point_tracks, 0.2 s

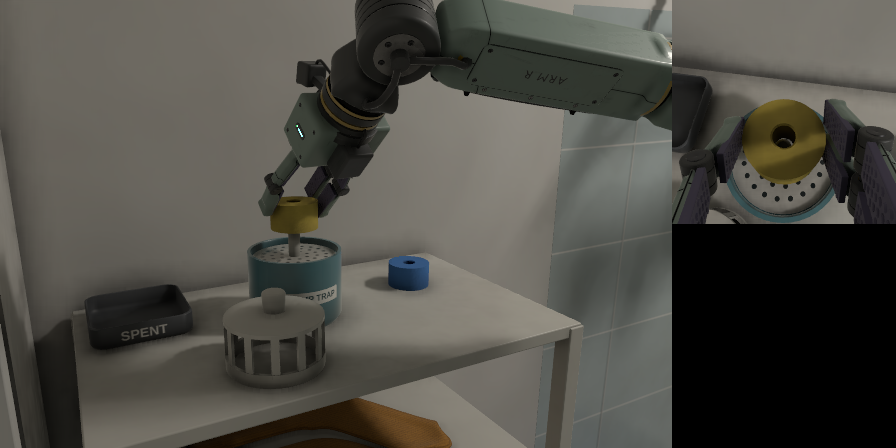R -47 -30 651, -40 54 75, 83 -14 54, 55. Camera 278, -1 -97 -25
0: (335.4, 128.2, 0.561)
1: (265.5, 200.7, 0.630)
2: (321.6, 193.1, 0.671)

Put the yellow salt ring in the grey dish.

0: (328.7, 96.2, 0.553)
1: (259.4, 172.6, 0.623)
2: (313.9, 166.6, 0.662)
